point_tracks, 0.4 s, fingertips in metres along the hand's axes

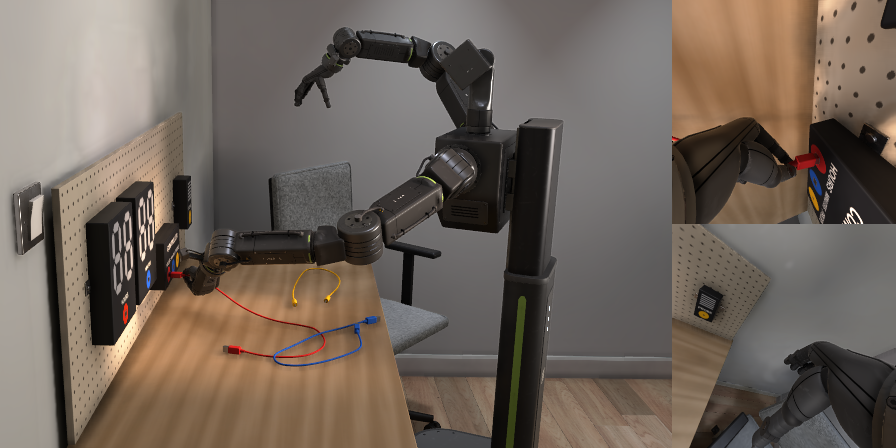R -68 -350 2232, -2 97 24, -92 -11 36, 81, tips 13 -10 103, 18 89 104, 3 90 105, -11 90 102, -24 88 86. L -353 122 1809, -60 -16 78, -2 -98 -22, 0, tips 12 -33 104, 14 -43 106, 6 -36 60, -9 -34 53, -18 -33 48. Base. Camera 654, 3 -97 -24
0: (312.4, 60.8, 2.203)
1: (327.6, 103.9, 2.214)
2: (296.0, 101.9, 2.251)
3 thumb: (0.013, -0.010, 0.103)
4 index: (0.018, 0.089, 0.104)
5 middle: (0.003, 0.090, 0.105)
6 ring: (-0.011, 0.090, 0.102)
7 little: (-0.024, 0.088, 0.086)
10: (209.5, 286.3, 1.715)
11: (185.3, 270.6, 1.807)
12: (185.8, 278.7, 1.811)
13 thumb: (0.012, -0.033, 0.104)
14 index: (0.014, -0.043, 0.106)
15 middle: (0.006, -0.036, 0.060)
16 ring: (-0.009, -0.034, 0.053)
17 little: (-0.018, -0.033, 0.048)
base: (0.000, 0.000, 0.000)

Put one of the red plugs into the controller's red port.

0: (312.5, 60.8, 2.204)
1: (327.7, 103.9, 2.215)
2: (296.2, 102.0, 2.252)
10: (203.7, 285.4, 1.717)
11: (179.7, 269.8, 1.808)
12: (180.2, 277.9, 1.813)
13 thumb: (0.017, -0.063, 0.088)
14 index: (0.021, -0.012, 0.086)
15 middle: (0.006, -0.036, 0.055)
16 ring: (-0.009, -0.034, 0.050)
17 little: (-0.018, -0.034, 0.045)
